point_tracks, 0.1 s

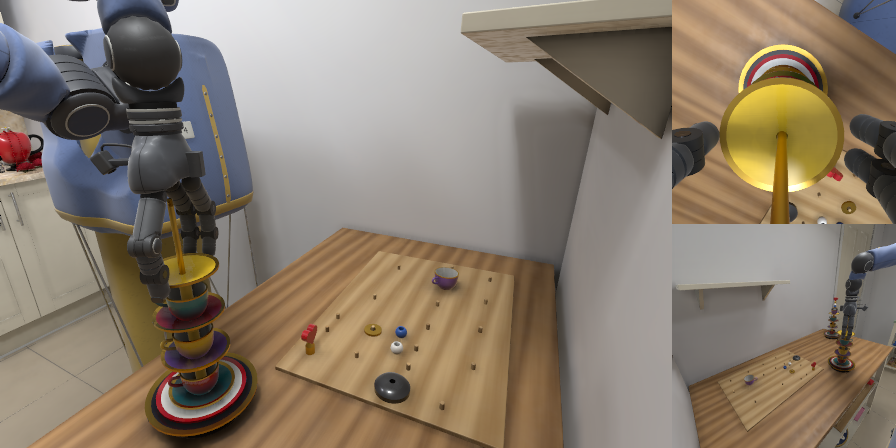R -216 53 507, 1 94 35, 4 -35 94, 104, tips 0 -64 177, 15 62 178, -15 62 178. Base. Camera 475, -1 -94 -35
0: (165.2, 176.5, 0.465)
1: (158.3, 283.2, 0.449)
2: (197.5, 243.3, 0.565)
3: (0.000, -0.064, 0.177)
4: (0.015, 0.062, 0.178)
5: (-0.015, 0.062, 0.178)
base: (0.000, 0.000, 0.000)

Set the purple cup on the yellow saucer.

0: (163.1, 167.9, 0.460)
1: (155.9, 275.6, 0.443)
2: (196.2, 236.7, 0.560)
5: (-0.015, 0.063, 0.178)
